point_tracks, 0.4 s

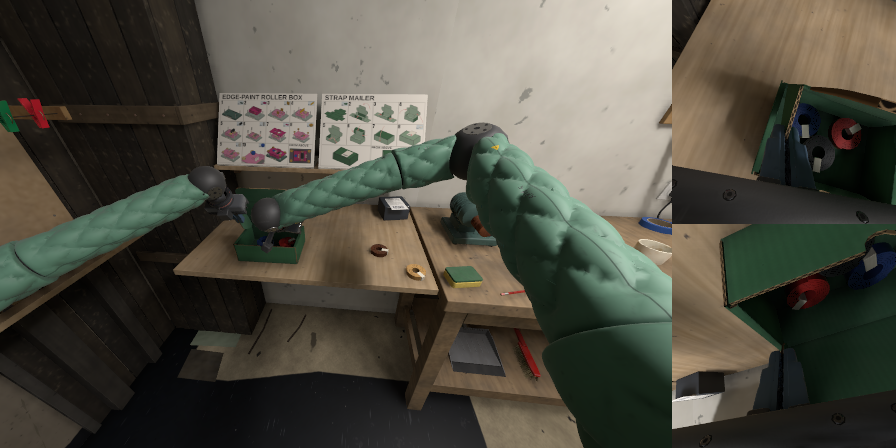R -152 16 785, 11 19 98, -98 -15 14, 2. L -332 -17 775, 2 43 90, 100 -4 0, 2. Base. Head -8 31. Camera 539, 0 -85 -52
0: (279.7, 220.8, 0.668)
1: (294.7, 228.0, 0.783)
2: (288.7, 227.1, 0.786)
10: (222.3, 199.9, 0.666)
11: (242.0, 217.9, 0.774)
12: (235.7, 218.2, 0.775)
base: (0.000, 0.000, 0.000)
head: (-0.141, 0.540)

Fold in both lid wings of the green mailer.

0: (282.1, 236.0, 0.669)
1: (296.4, 233.4, 0.788)
2: (289.8, 232.9, 0.790)
10: (217.4, 216.6, 0.658)
11: (240.4, 225.5, 0.774)
12: (233.9, 225.3, 0.776)
head: (-0.138, 0.540)
